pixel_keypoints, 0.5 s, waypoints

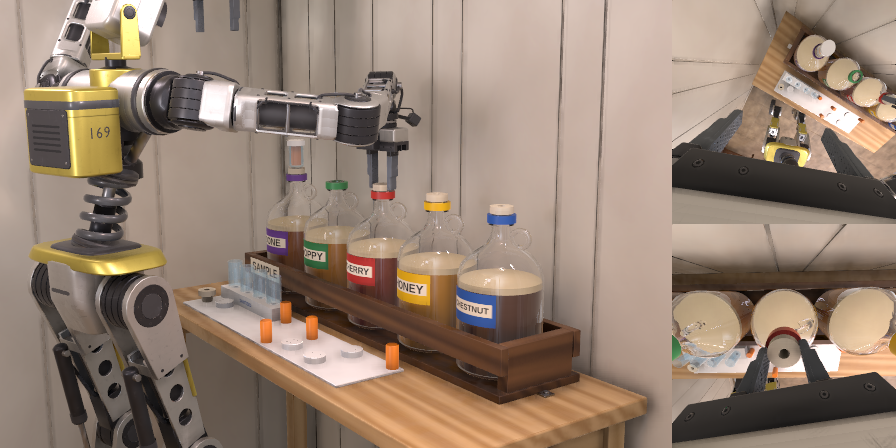R 101 -88 1918, 2 98 19, 70 12 -70, 41. L -284 -471 2111, 1 98 18, 77 11 -63, 110. Base. Camera 589, -1 -98 -18

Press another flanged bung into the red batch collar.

R546353500537434498554438502 L380135501401203501364207501 B499500500
